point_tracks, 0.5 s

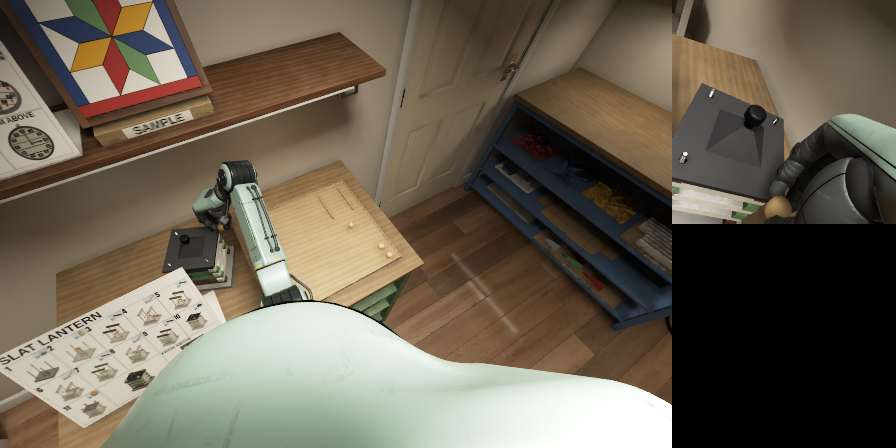R -357 2 872, 1 55 83, -97 -20 14, 16, tips 20 40 149, 31 75 150, 9 74 150, -13 51 68. Base. Camera 936, 0 -55 -83
0: (204.9, 199.8, 0.772)
1: (225.4, 224.8, 0.870)
2: (215.0, 222.5, 0.875)
3: (0.020, 0.040, 0.149)
4: (0.031, 0.075, 0.150)
5: (0.009, 0.074, 0.150)
6: (-0.013, 0.051, 0.068)
base: (0.000, 0.000, 0.000)

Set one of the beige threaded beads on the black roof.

0: (189.4, 197.7, 0.771)
1: (209.5, 222.2, 0.870)
2: (203.0, 221.5, 0.872)
3: (0.021, 0.047, 0.147)
4: (0.030, 0.073, 0.150)
5: (0.008, 0.070, 0.149)
